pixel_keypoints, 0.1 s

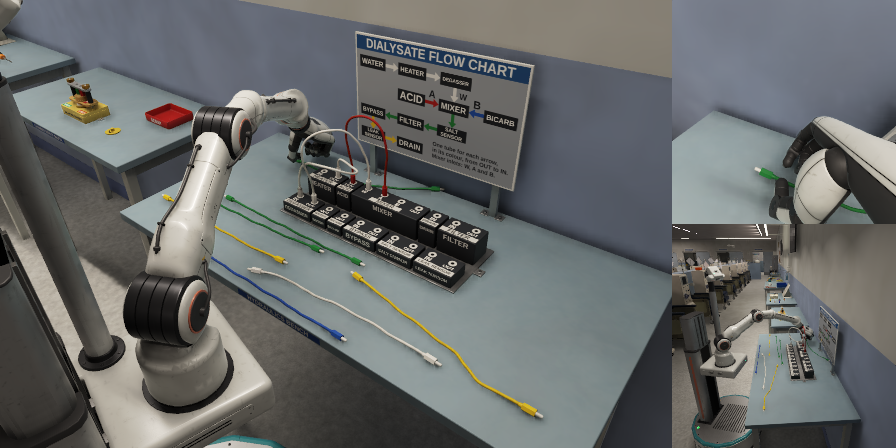R -104 -210 1718, -23 66 72, 70 -40 59, 9, tips 24 45 155, 25 89 156, 9 61 105, -14 57 94, -30 55 85. Base. Camera 836, -5 -82 -57

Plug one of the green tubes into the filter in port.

R475363505465408507470405504t500500500i500501500m500500500r500501499l500500500 B500500500
